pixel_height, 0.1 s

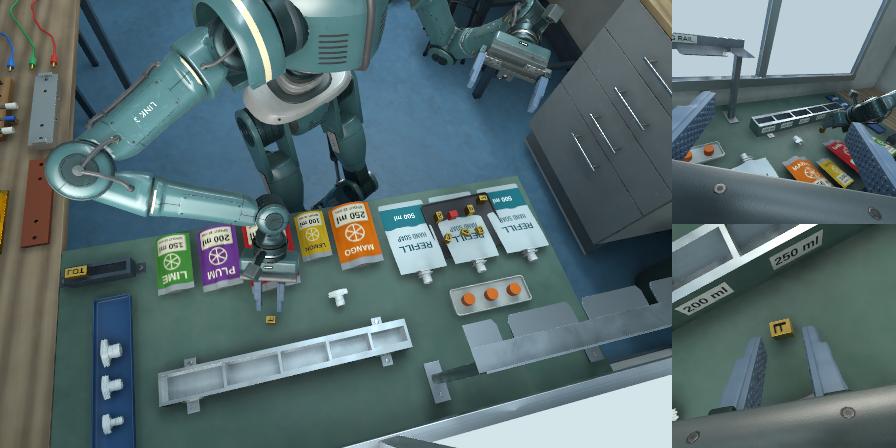R -73 827 206, -2 79 -62, -100 1 4, 32. L 357 537 545, -41 7 -91, -91 -2 41, 110. Base. Camera 879, 7 90 43, 100 -8 0

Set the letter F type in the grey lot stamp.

R269304049498498500500 L502091342 B500500500
